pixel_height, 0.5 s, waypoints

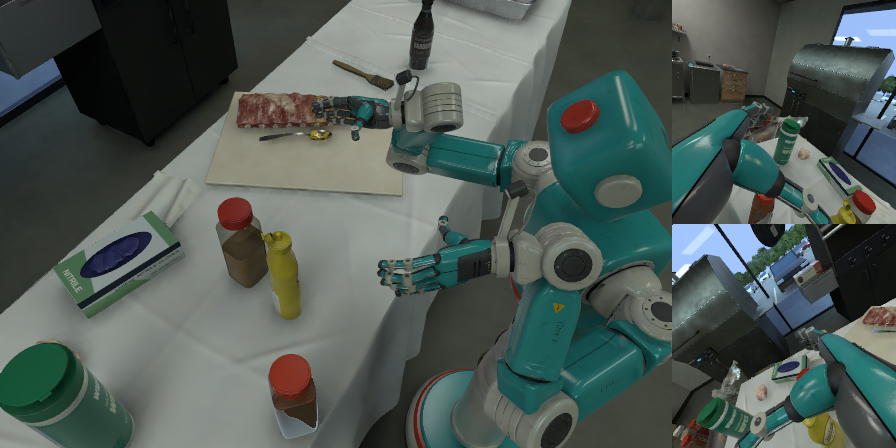R -6 480 572, -83 10 -55, -53 18 83, 63, tips 10 -24 71, 14 87 71, 2 87 71, -8 87 69, -20 82 55. L 85 453 341, -71 31 63, 70 14 70, 63, tips 10 24 71, 14 -86 71, 3 -87 72, -8 -87 69, -20 -82 56. Camera 949, 0 78 63, 100 -1 0

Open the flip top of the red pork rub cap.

R320209370513476499500t500503503i500496502m500497502r500498502l500499501 L376320397498507490500t500490506i500508505m500504502r500502502l500501501
